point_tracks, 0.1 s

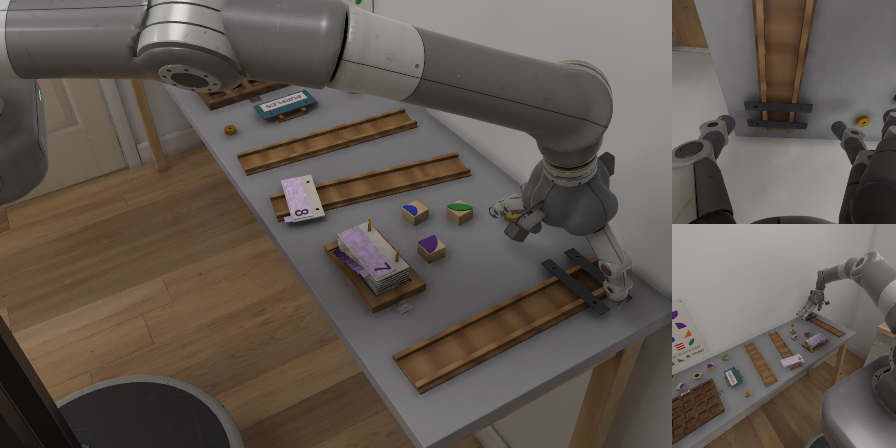R 330 41 905, 29 61 74, -49 -57 66, 134, tips 0 -80 176, 30 124 157, 0 78 178, -30 124 157. Camera 723, -7 -75 -66
0: (570.2, 197.5, 0.816)
1: (614.7, 287.7, 0.854)
2: (533.5, 221.4, 0.956)
3: (0.000, -0.080, 0.176)
4: (0.030, 0.124, 0.157)
5: (0.000, 0.078, 0.178)
6: (-0.030, 0.124, 0.157)

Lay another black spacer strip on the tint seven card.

0: (571.2, 211.4, 0.828)
1: (617.8, 298.8, 0.864)
2: (536.6, 232.3, 0.968)
3: (0.000, -0.081, 0.176)
